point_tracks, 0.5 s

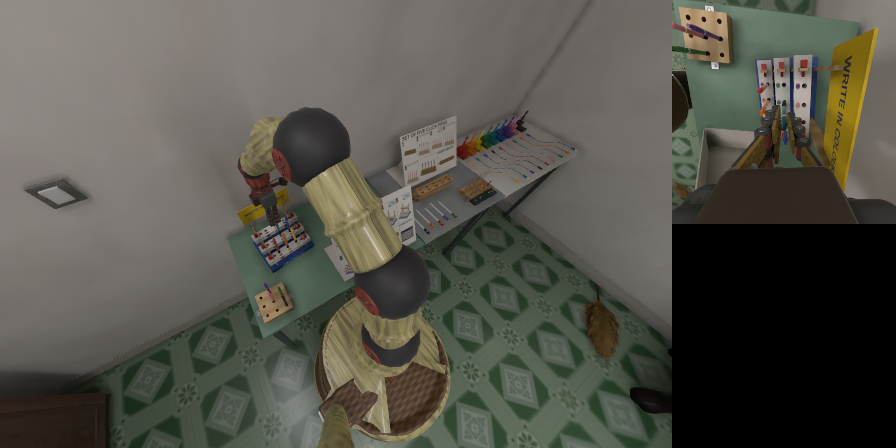R -251 -19 899, -1 57 82, -62 -65 44, 10. Camera 969, 0 -57 -82
0: (264.9, 198.6, 0.800)
1: (274.2, 220.6, 0.892)
2: (270.6, 215.9, 0.905)

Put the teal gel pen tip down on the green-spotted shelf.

0: (264.9, 199.5, 0.807)
1: (274.4, 221.1, 0.899)
2: (270.8, 216.6, 0.912)
